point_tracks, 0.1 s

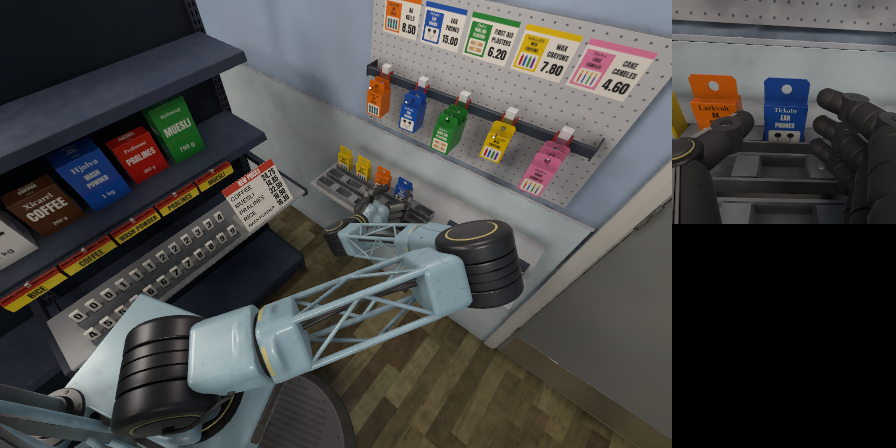R 199 -98 1061, 68 -50 54, 74 52 -44, 62, tips 0 -44 176, 30 41 178, 0 41 178, -30 41 178. Base. Camera 835, -4 -62 -78
0: (372.0, 211.2, 0.996)
1: (383.9, 188.4, 1.079)
2: (403.7, 199.9, 1.043)
3: (0.000, -0.044, 0.176)
4: (0.030, 0.041, 0.178)
5: (0.000, 0.041, 0.178)
6: (-0.030, 0.041, 0.178)
base: (0.000, 0.000, 0.000)

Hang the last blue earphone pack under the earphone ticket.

0: (372.1, 212.2, 0.998)
1: (384.0, 189.5, 1.081)
2: (403.9, 201.1, 1.045)
5: (0.000, 0.042, 0.178)
6: (-0.030, 0.042, 0.178)
